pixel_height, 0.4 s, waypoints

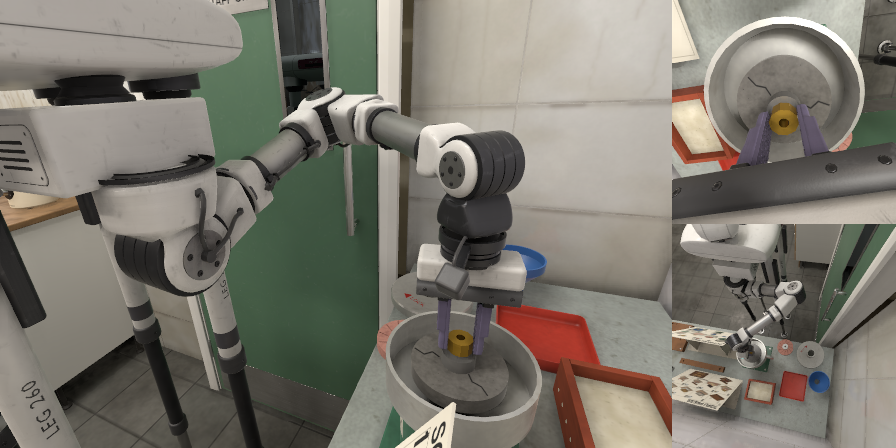R 142 307 342, 0 100 0, -95 0 31, 30. Base. Camera 513, -2 38 93, 100 5 0

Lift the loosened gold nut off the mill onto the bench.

R460335211499477500470 B500500500
